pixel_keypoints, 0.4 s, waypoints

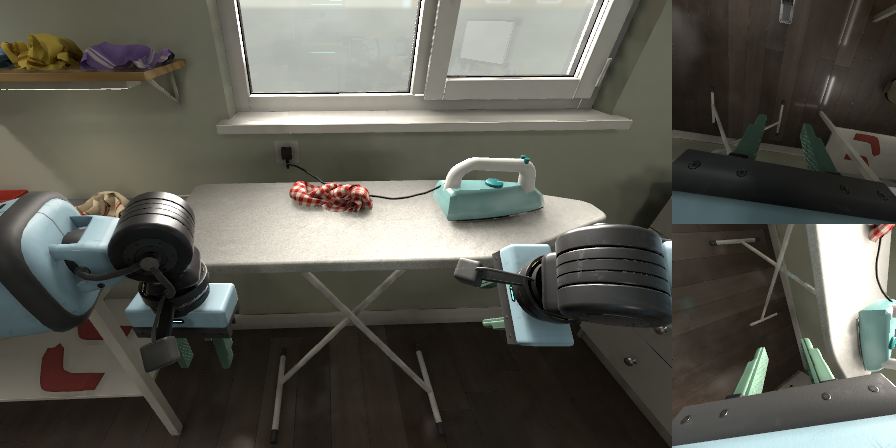R 227 117 448, 0 35 94, 1 -94 35, 45. L -180 184 421, 0 83 56, -100 -1 1, 46. Base. Head 0 34. Camera 1300, 0 -82 -57

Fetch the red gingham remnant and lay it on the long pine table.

R703599497656651498648584498 L346607497346697498394697498 B544498499 E499500
